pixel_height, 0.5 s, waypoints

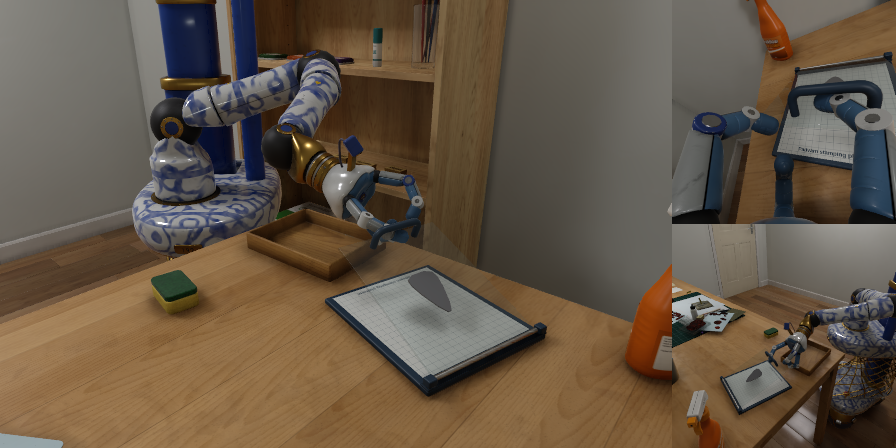R 106 276 628, 77 34 -54, -58 74 -34, 36, tips 0 -15 130, 40 20 147, -16 10 108. Camera 362, 0 39 92, 100 1 0

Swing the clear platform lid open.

R413240065531530495501t500499501i499506500m500500501
